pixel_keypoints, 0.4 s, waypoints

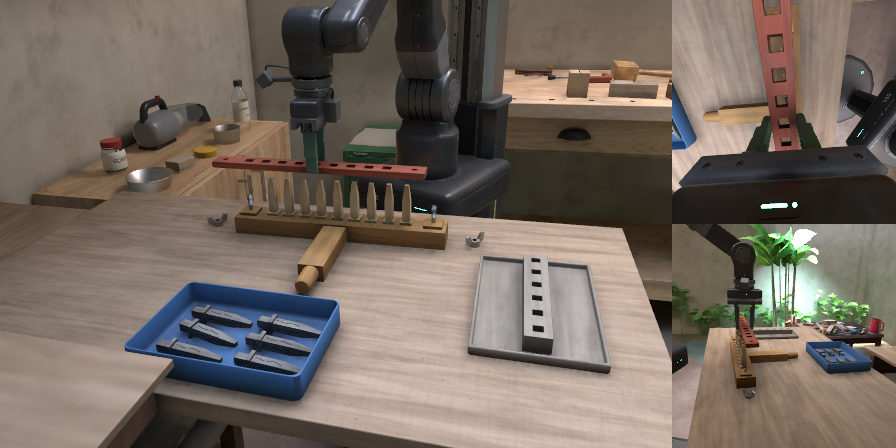R -36 -110 1022, 3 91 42, 27 -41 87, 35. Base. Camera 469, -4 -91 -41

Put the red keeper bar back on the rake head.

R498315508496421512504409503
